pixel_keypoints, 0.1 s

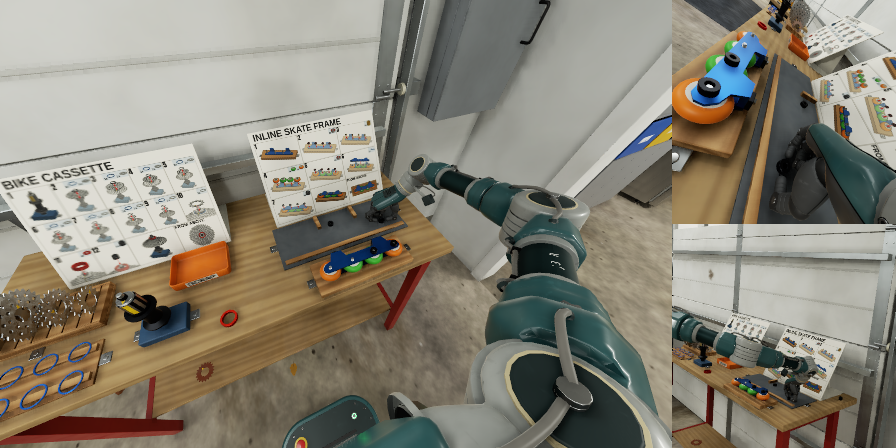R 155 -9 779, 0 67 75, -100 7 -7, 16, tips 17 25 106, 17 68 107, 7 43 74, -10 40 67, -21 39 59. Base. Head -23 48. Camera 575, 0 -67 -74

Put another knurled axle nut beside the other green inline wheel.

R549456500547494500539495500t501505500i501495500m500500500r500500500l500500500 B500500500 E501500
